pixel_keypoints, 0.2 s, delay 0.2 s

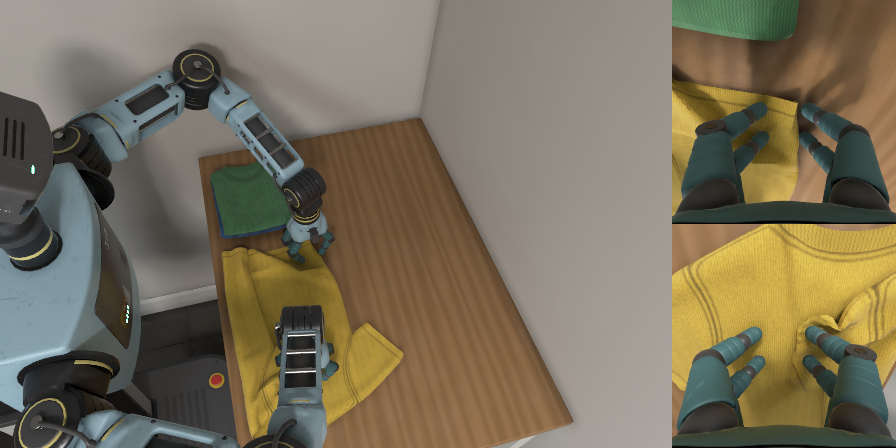R -57 294 1030, -1 57 82, -97 20 -15, 44, tips 18 -30 131, 19 30 132, -19 30 132, -19 -30 131. L -64 57 1202, -1 58 82, 90 -36 26, 34, tips 18 25 131, 19 -25 131, -19 -25 131, -19 25 131. Base. Camera 1033, 1 -57 -82

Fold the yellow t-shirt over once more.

R468684501488711501454724500t500500500i500501499m500501500r500499499 L470492503480530501463541503t500494500i500504500m500504500r500495500 B500500500
